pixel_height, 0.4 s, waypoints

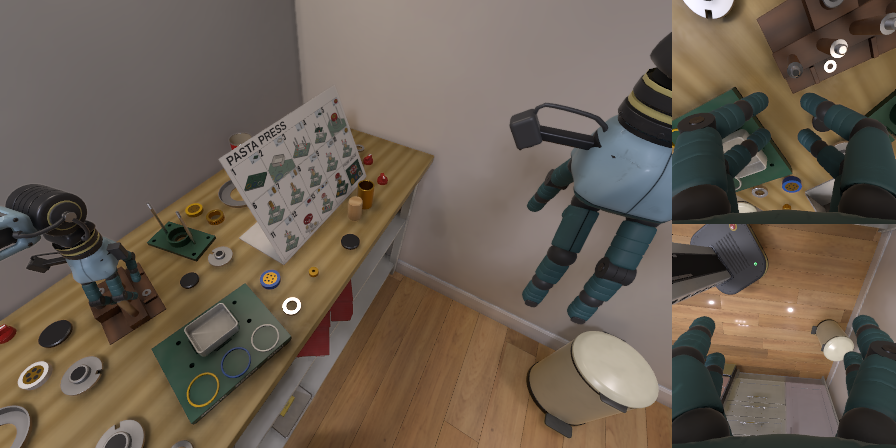R 225 238 185, 0 100 0, 43 0 90, 112, tips 19 -66 131, 19 66 131, -19 66 131, -19 -66 131. L -429 530 306, -2 100 -1, -28 1 96, 26, tips 19 21 130, 19 -21 130, -19 -20 130, -19 21 130. Base. Head -4 48. Camera 667, 0 74 67, 100 0 0

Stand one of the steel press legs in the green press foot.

R555246429500500500500t500500500i500500500m500500500r500500500 L117288123501507498501t500500501i500498502m500498502r500501502 B500500500
